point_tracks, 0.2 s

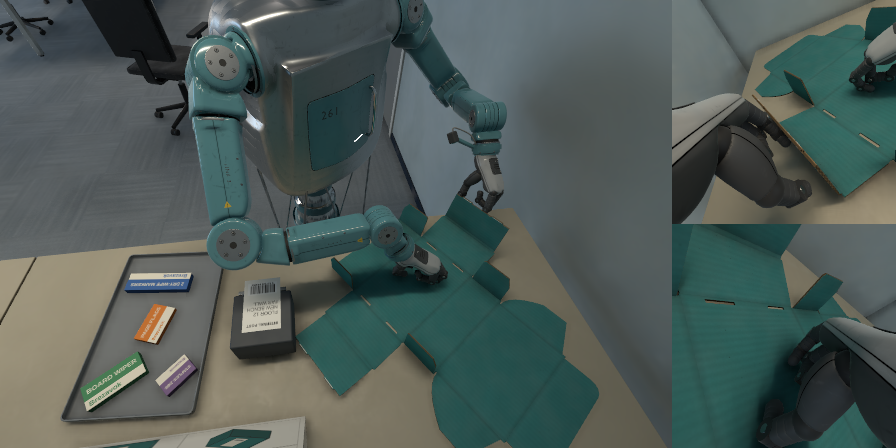R 197 135 767, 0 62 78, 97 19 -16, 30, tips 16 16 107, 16 79 108, 6 43 74. L 344 -41 802, -26 70 66, -48 -69 55, 29, tips 15 -16 124, 18 -76 126, 6 -44 74. Base. Camera 1464, 0 -62 -78
0: (426.2, 250.7, 0.673)
1: (405.1, 275.7, 0.771)
2: (425.5, 280.0, 0.763)
3: (0.016, 0.016, 0.107)
4: (0.016, 0.079, 0.108)
5: (0.006, 0.043, 0.074)
10: (496.7, 168.8, 0.723)
11: (462.0, 200.9, 0.816)
12: (475.6, 213.5, 0.789)
13: (0.015, -0.016, 0.124)
14: (0.018, -0.076, 0.126)
15: (0.006, -0.044, 0.074)
base: (0.000, 0.000, 0.000)

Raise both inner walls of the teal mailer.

0: (424.5, 252.2, 0.680)
1: (403.3, 276.6, 0.777)
2: (424.0, 281.1, 0.769)
3: (0.019, 0.015, 0.108)
4: (0.015, 0.078, 0.109)
5: (0.006, 0.043, 0.075)
10: (498.8, 163.8, 0.694)
11: (463.3, 196.7, 0.790)
12: (476.2, 210.0, 0.762)
15: (0.006, -0.043, 0.074)
